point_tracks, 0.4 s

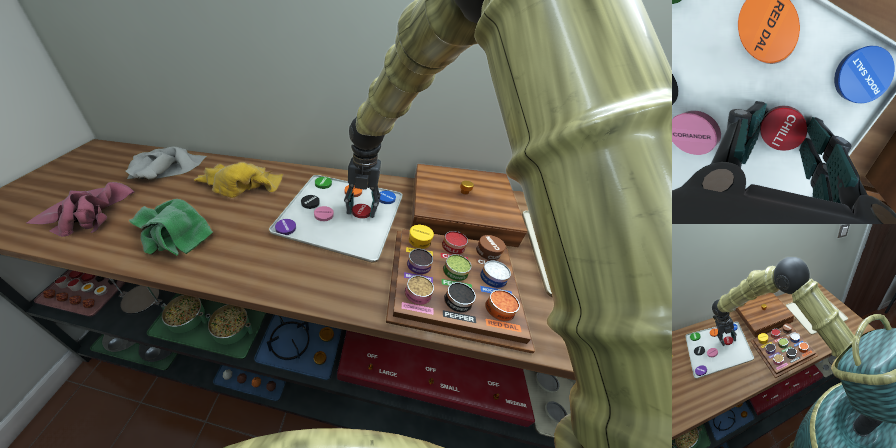R 76 -51 874, 0 75 66, 97 15 -18, 56. Base. Head 1 41. Camera 1382, 0 -75 -66
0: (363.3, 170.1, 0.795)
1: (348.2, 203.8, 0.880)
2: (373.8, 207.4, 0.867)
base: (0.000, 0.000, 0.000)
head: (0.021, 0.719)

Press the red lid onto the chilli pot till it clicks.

0: (370.9, 161.7, 0.763)
1: (356.1, 197.7, 0.848)
2: (379.3, 200.8, 0.837)
